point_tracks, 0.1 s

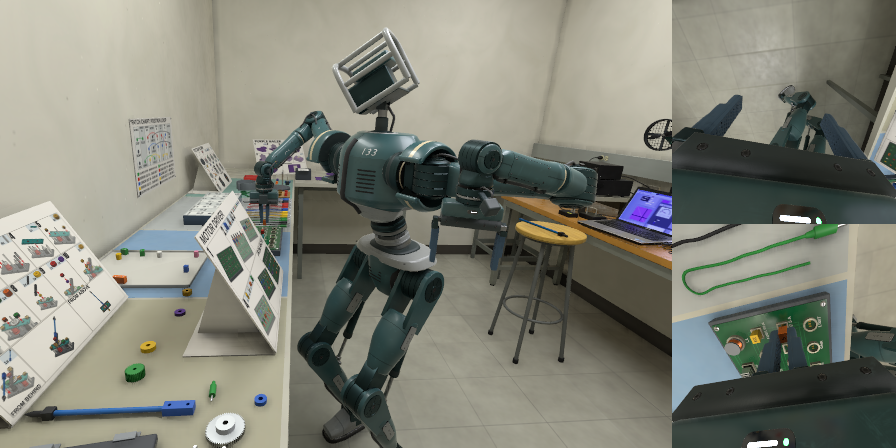R -295 -17 1509, -5 96 29, 99 1 11, 11. L 261 73 752, -5 95 29, -97 -12 21, 110. Base. Camera 500, 5 -96 -29
0: (263.2, 190.3, 1.474)
1: (259.7, 218.8, 1.507)
2: (267.3, 218.9, 1.510)
10: (471.3, 201.6, 0.716)
11: (429.5, 254.1, 0.765)
12: (495.5, 262.7, 0.738)
base: (0.000, 0.000, 0.000)

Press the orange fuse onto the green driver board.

0: (263.1, 190.4, 1.474)
1: (260.9, 219.0, 1.508)
2: (266.0, 219.0, 1.510)
